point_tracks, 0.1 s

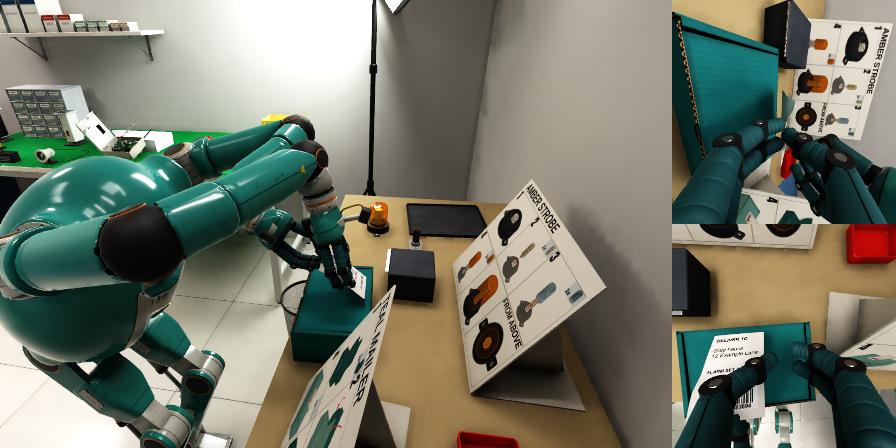R 19 102 739, 29 90 33, -15 39 -91, 13, tips 0 -16 146, 12 14 147, -12 15 147. L -32 70 805, 83 53 18, 54 -70 -46, 0, tips 0 6 146, 12 -7 147, -12 -7 146. Base. Camera 615, -2 -88 -48
0: (326.2, 220.0, 0.699)
1: (346.1, 271.8, 0.755)
2: (343.9, 280.8, 0.724)
3: (0.000, -0.016, 0.146)
4: (0.012, 0.014, 0.147)
5: (-0.012, 0.015, 0.147)
10: (270.1, 226.2, 0.784)
11: (322.1, 253.2, 0.800)
12: (317.1, 259.5, 0.809)
13: (0.000, 0.006, 0.146)
14: (0.012, -0.007, 0.147)
15: (-0.012, -0.007, 0.146)
base: (0.000, 0.000, 0.000)

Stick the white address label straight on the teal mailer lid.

0: (326.3, 219.7, 0.700)
1: (346.3, 271.5, 0.755)
2: (344.0, 280.5, 0.724)
3: (0.000, -0.016, 0.145)
4: (0.012, 0.015, 0.147)
10: (266.3, 227.6, 0.775)
11: (318.7, 255.3, 0.793)
12: (313.6, 261.6, 0.802)
13: (0.000, -0.003, 0.141)
14: (0.012, 0.000, 0.144)
15: (-0.012, -0.002, 0.144)
